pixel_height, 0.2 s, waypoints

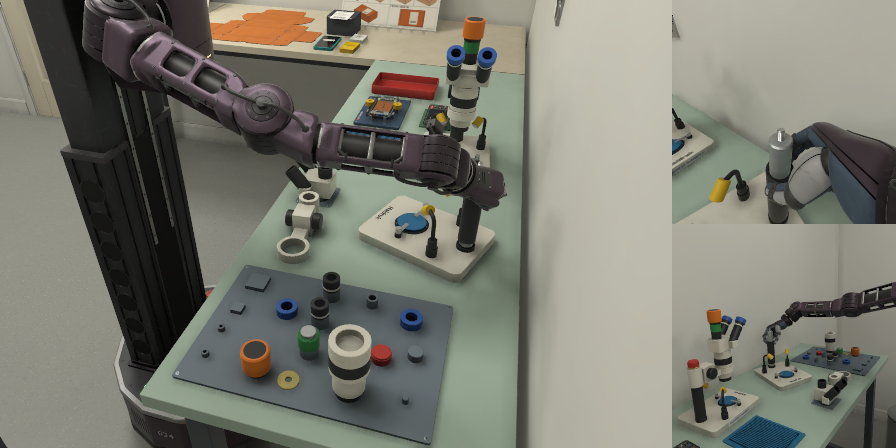R 250 511 800, 2 79 61, 100 -1 -3, 27, tips 13 19 104, 20 58 105, 6 59 104, -9 36 47, -18 35 43. Base. Camera 651, 0 59 81, 100 0 0

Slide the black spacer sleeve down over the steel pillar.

R474195135500500501486t501517495i499491498m500491497r500499500l500500500 B500500500
